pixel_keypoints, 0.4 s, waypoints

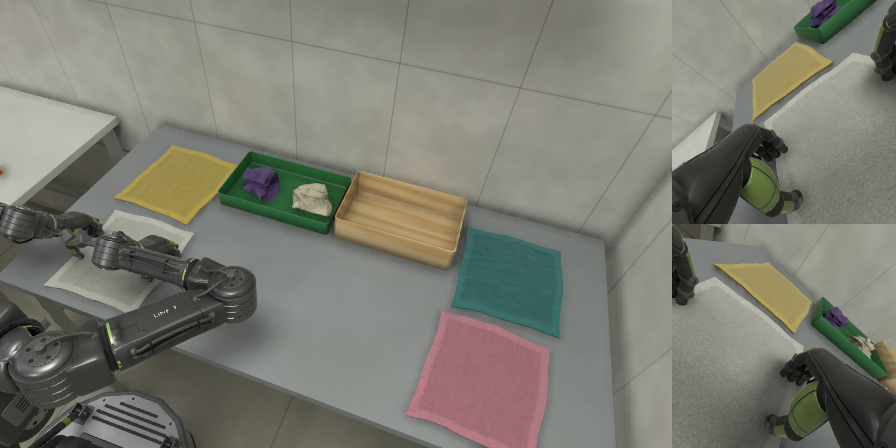R -465 111 1168, -3 66 75, 32 -71 63, 57, tips 15 11 124, 21 83 125, 4 83 125, -13 84 122, -28 85 110. L -665 56 1209, -3 66 75, -32 70 -63, 57, tips 15 -11 124, 21 -83 125, 4 -83 125, -13 -84 122, -28 -86 109. Base. Camera 972, 3 -67 -74

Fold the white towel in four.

R309519502315577505329549498t500506500i500492500m500492500r500491500l500494500 L237486502247543505263518498t500493500i500508500m500508500r500509500l500508500 B500500500
